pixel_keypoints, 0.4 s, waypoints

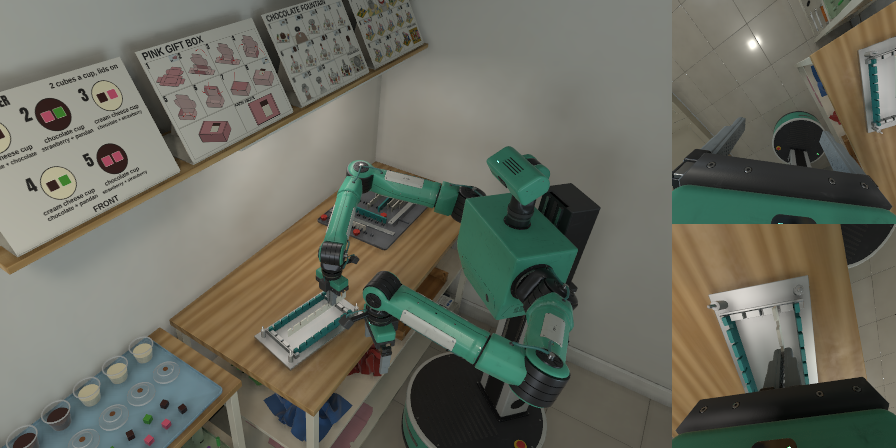R -14 262 1716, -1 81 59, 70 43 -57, 3. L 102 321 1278, -2 81 59, -25 -58 78, 110. Base. Camera 1329, 2 -81 -59

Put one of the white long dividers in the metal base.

R495576498494613497496616500 L542637500531658500547717500 B500500500
